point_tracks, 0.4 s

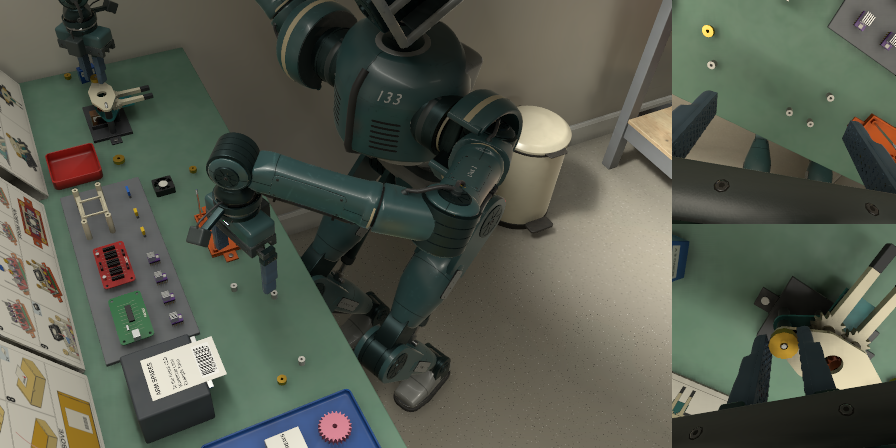R -536 -330 1595, -2 69 73, 94 26 -23, 24. L -142 60 1115, -2 69 72, -68 -54 50, 110. Base. Camera 1839, 2 -69 -72
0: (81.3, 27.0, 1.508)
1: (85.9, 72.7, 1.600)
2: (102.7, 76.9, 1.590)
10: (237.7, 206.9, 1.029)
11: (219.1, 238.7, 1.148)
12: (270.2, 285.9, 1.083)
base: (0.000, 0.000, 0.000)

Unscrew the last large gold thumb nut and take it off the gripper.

0: (81.3, 27.0, 1.508)
1: (87.0, 75.4, 1.593)
2: (101.8, 74.3, 1.597)
